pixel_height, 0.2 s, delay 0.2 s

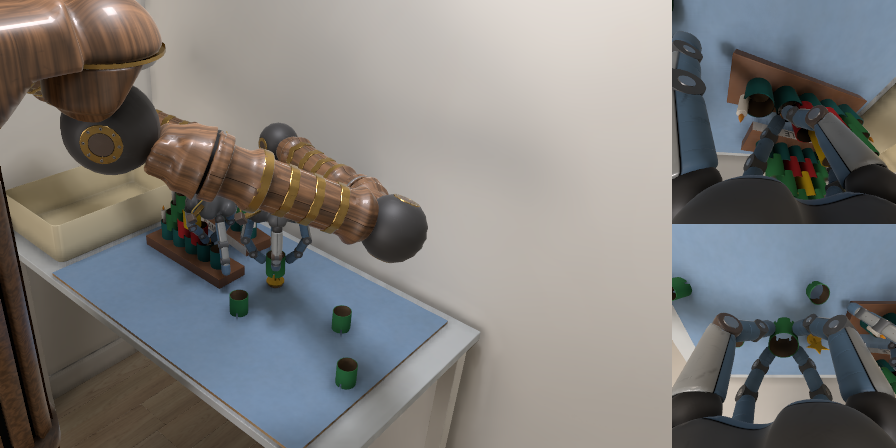R -81 832 1262, 0 100 0, -10 0 100, 41, tips 0 -31 178, 30 0 178, 1 30 178, -31 0 178. L -266 910 1455, -12 98 18, -89 -2 -46, 1, tips 0 9 179, 131 0 169, 0 -12 179, -132 0 168. Base. Camera 1021, 3 50 86, 100 -7 0

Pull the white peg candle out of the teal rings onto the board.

R275256189500500500485t500503499i496499498m500494497r505500498 L208234116500500501499t500497498i500500500m500506497r500500500 B500500500
